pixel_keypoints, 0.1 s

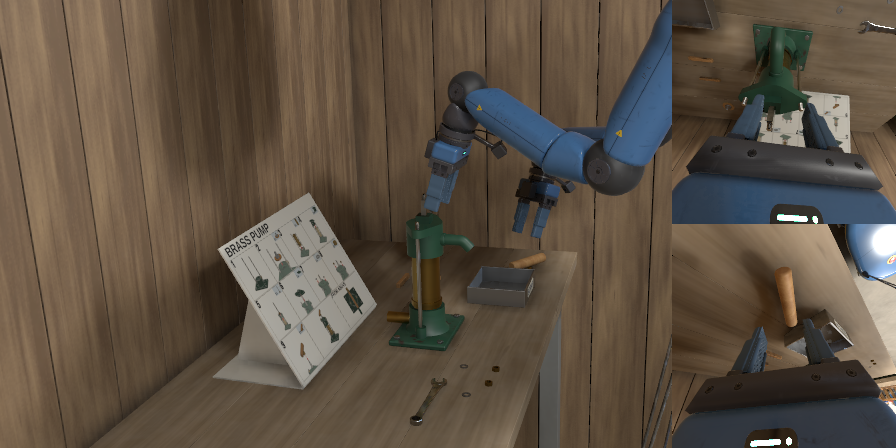R 472 16 2078, -26 96 5, 55 19 -81, 51. L 201 -47 1661, -20 90 39, -44 27 -86, 55. Base. Camera 1497, -6 -96 -27

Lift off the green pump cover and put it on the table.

R702438500 L609366511586456511596442512 B500500500
